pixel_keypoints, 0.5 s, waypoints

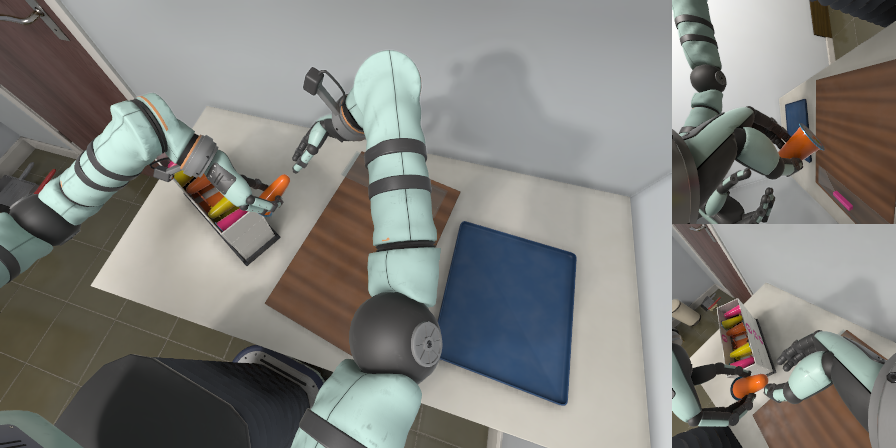R -62 -105 519, -64 67 38, -4 -52 85, 30, tips 13 18 105, 18 61 105, 3 61 105. L -119 -51 543, 53 2 85, -57 -74 37, 24, tips 13 -20 104, 17 -57 105, 3 -56 105. Base. Camera 760, -5 -42 -91

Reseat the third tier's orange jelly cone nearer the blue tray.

R489360534443446539447429528t500501500i500499500m500499500 L373444499428447495436465504t501488497i500509497m500502499 B500500500
